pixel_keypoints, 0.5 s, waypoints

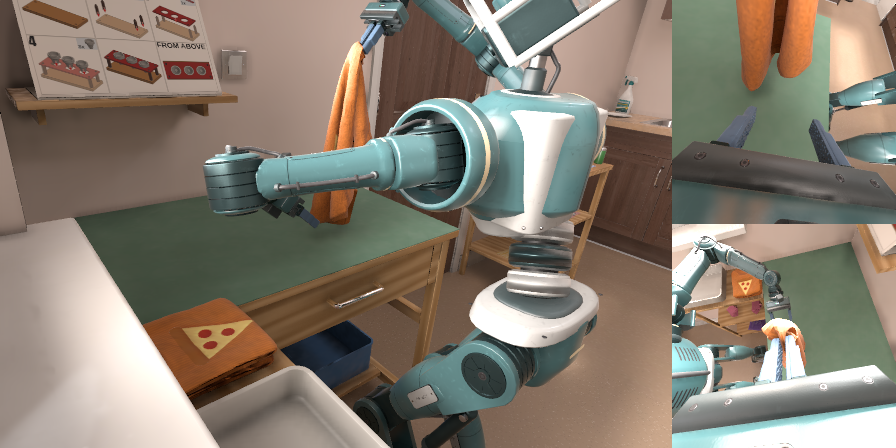R 68 -431 1067, -53 84 -11, -67 -34 66, 7. L -81 -18 1078, 52 45 73, 65 34 -68, 75. Base. Camera 516, 7 -92 -39

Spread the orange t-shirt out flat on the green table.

R552179501532237499522236503 L438467520483501520461482519 B500500500
